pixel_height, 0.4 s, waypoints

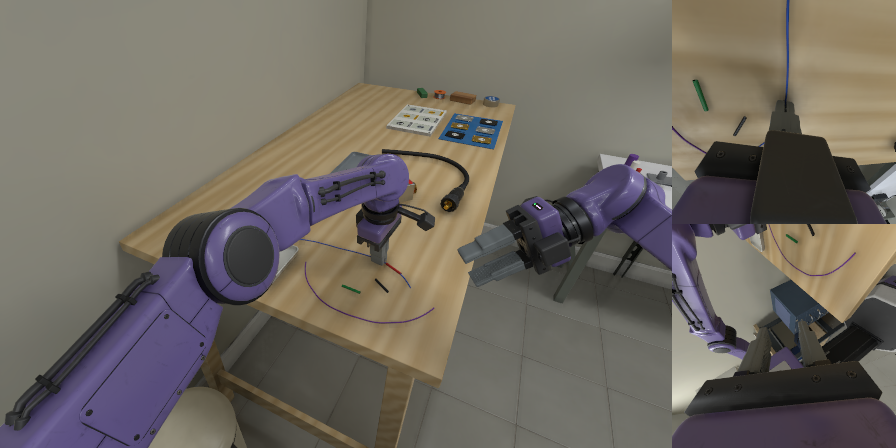R 205 368 377, -87 48 -12, 50 86 -9, 40. L 92 515 552, 7 99 10, 56 -12 82, 1. Camera 531, 0 61 79, 100 0 0

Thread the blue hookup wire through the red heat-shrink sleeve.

R473264162 L378255018500500500515
